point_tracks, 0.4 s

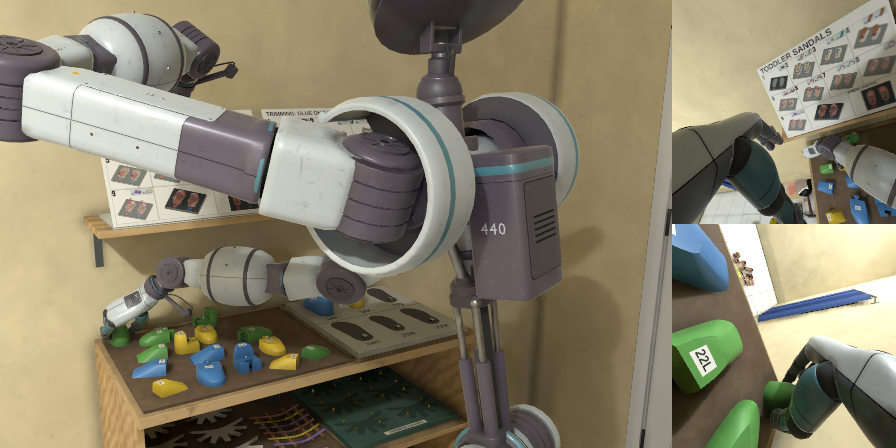R -567 285 1691, -39 60 70, -82 12 -56, 22, tips 22 28 153, 23 86 154, 9 54 81. L -349 -132 1354, 0 98 22, 77 14 -63, 119, tips 22 14 152, 30 -130 154, 6 -130 154. Camera 688, 0 -98 -22
0: (126.2, 308.4, 1.608)
1: (126.8, 330.0, 1.703)
2: (110.6, 333.5, 1.679)
3: (0.022, 0.028, 0.153)
4: (0.023, 0.086, 0.154)
5: (0.009, 0.054, 0.081)
10: (165.6, 102.0, 1.327)
11: (189.5, 163.0, 1.310)
12: (149.4, 157.6, 1.397)
13: (0.022, 0.014, 0.152)
14: (0.030, -0.130, 0.154)
15: (0.006, -0.130, 0.154)

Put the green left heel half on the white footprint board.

0: (127.5, 293.2, 1.574)
1: (125.2, 316.7, 1.665)
2: (114.4, 318.9, 1.650)
3: (0.023, 0.051, 0.147)
4: (0.027, 0.063, 0.148)
5: (0.009, 0.055, 0.079)
10: (165.7, 102.0, 1.327)
11: (189.6, 162.9, 1.310)
12: (149.5, 157.6, 1.397)
